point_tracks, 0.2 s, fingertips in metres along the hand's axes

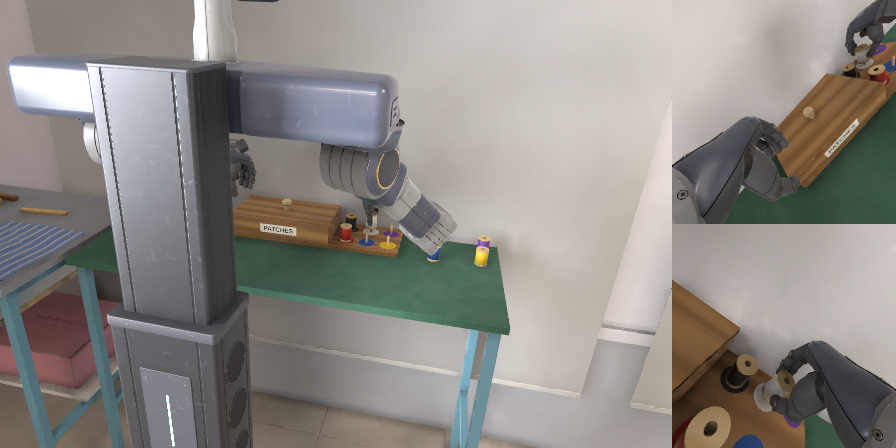R 108 -21 1481, 3 78 63, 23 -62 75, 28, tips 15 24 124, 23 67 125, 7 66 125, -10 43 56, -22 42 51. L -265 -101 1382, -1 87 49, -47 43 -77, 45, tips 15 -16 125, 20 -77 125, 4 -76 125, -12 -77 121, -27 -79 109. Base. Camera 631, 4 -92 -40
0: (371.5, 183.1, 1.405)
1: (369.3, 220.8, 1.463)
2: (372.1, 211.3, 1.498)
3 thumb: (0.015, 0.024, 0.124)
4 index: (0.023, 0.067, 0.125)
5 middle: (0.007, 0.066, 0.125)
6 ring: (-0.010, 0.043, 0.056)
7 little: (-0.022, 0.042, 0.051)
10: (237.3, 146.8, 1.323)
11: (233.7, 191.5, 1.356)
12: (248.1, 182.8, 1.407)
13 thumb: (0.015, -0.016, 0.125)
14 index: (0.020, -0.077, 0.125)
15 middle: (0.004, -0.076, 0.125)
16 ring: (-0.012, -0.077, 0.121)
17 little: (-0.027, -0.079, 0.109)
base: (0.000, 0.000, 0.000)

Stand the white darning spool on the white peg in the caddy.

0: (371.3, 186.1, 1.408)
1: (369.6, 222.1, 1.471)
2: (371.5, 215.6, 1.496)
3 thumb: (0.016, 0.036, 0.121)
4 index: (0.023, 0.060, 0.124)
5 middle: (0.007, 0.061, 0.123)
6 ring: (-0.011, 0.043, 0.055)
7 little: (-0.021, 0.041, 0.052)
10: (237.3, 146.8, 1.323)
11: (233.8, 191.5, 1.357)
12: (248.1, 182.9, 1.407)
14 index: (0.020, -0.078, 0.125)
17 little: (-0.028, -0.079, 0.109)
